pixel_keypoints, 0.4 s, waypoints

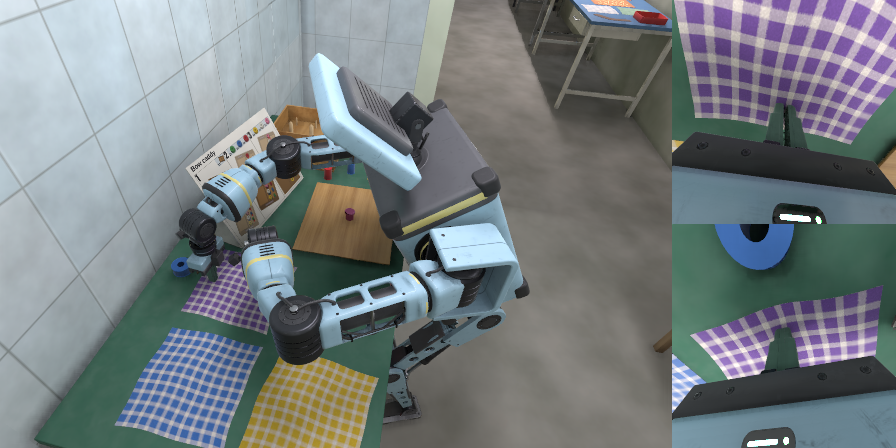R -361 155 1134, -3 73 68, 30 -64 71, 0. L -187 195 1099, -4 73 68, 28 -64 71, 4. Base. Camera 912, 3 -73 -68

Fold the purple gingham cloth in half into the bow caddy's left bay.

R369536503374584499380573505 L430561501436596504431608498 B500500500
